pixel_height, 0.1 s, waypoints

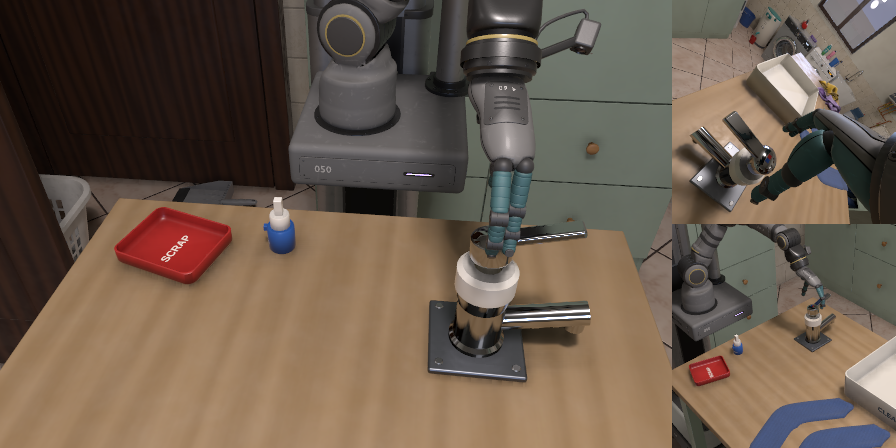R 138 336 426, 0 100 0, -14 0 -99, 81, tips 12 -9 103, 18 86 105, 4 89 105. Camera 516, -2 63 77, 100 3 0

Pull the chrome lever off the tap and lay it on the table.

R499209179499500500500t500503500i500501500m500499500
